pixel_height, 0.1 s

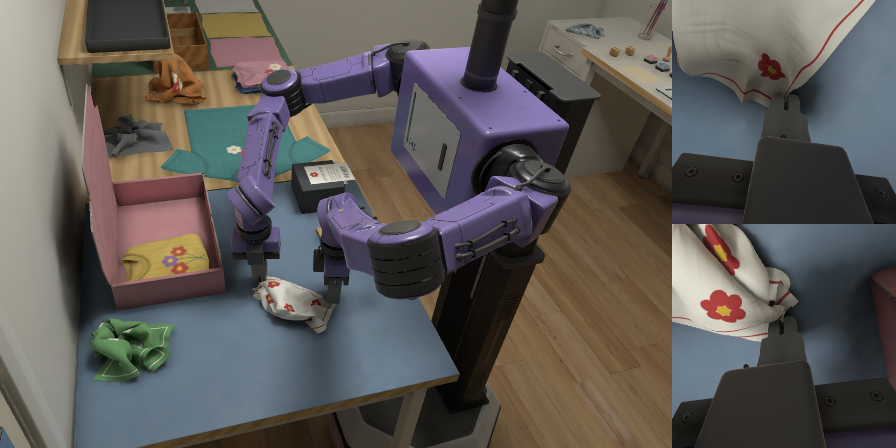R -100 883 857, 7 100 0, -100 7 -3, 2. L 58 883 811, 0 100 -7, -3 7 100, 2. Base. Camera 896, 5 64 76, 100 -7 0

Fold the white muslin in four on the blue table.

R261276011501500499501 L332297010499500500501 B500500500
